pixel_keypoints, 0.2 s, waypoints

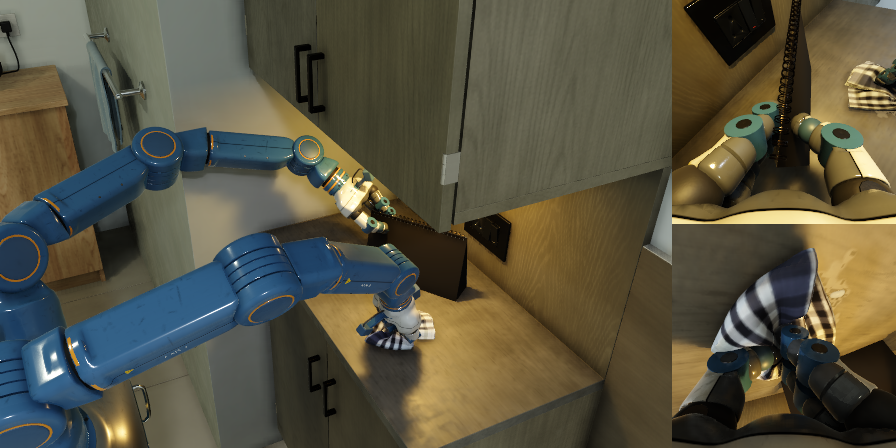R 125 194 1284, 15 53 84, -56 -65 51, 0, tips 0 -13 114, 17 1 116, -16 4 118. L 100 -8 1425, 77 63 8, -39 57 -72, 8, tips 0 18 116, 15 -10 121, -15 -15 119. Camera 862, -1 -85 -52

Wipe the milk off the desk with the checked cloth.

R540593529549638527542627527t500509496i498492494m501493496 L503442502544498504547490500t500495499i500501498m500504499
